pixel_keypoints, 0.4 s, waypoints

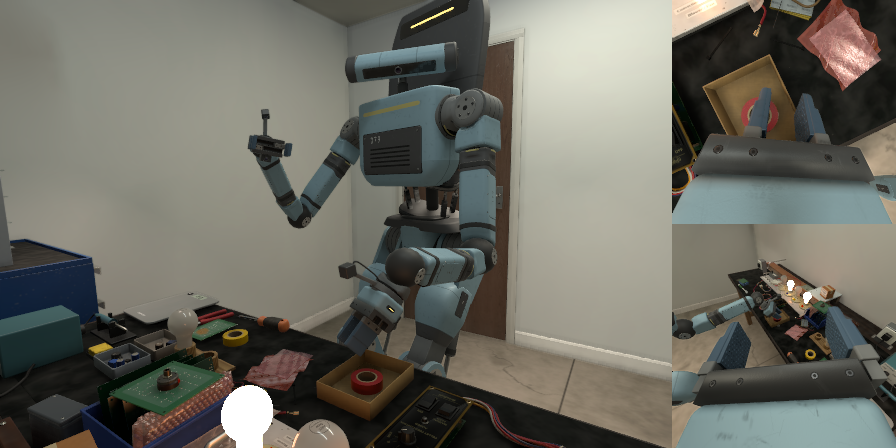R -190 -230 1102, 35 18 -92, -92 -13 -38, 94. L 29 218 691, -61 77 -20, -31 0 95, 32. Camera 379, -3 -99 -13

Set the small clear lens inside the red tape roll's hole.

R428383500 L539586484511664520511677518
